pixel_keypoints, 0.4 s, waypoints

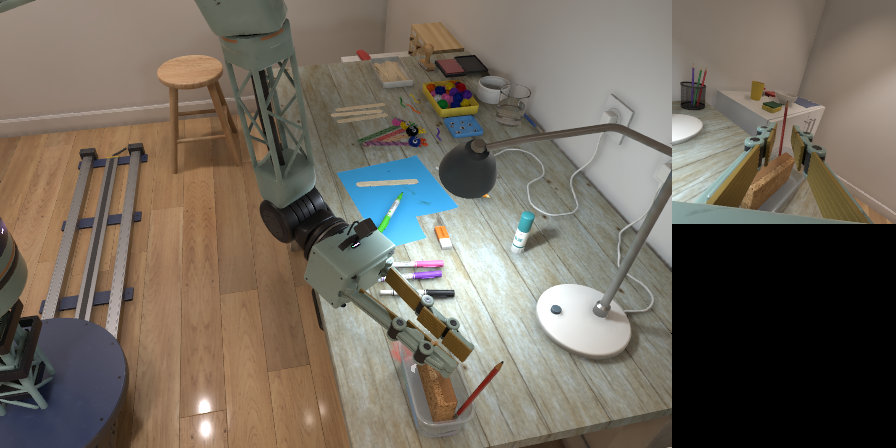R 161 183 748, 69 61 -40, -69 38 -61, 30. Camera 766, 0 -74 -67

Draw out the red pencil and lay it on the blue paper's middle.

R572636477
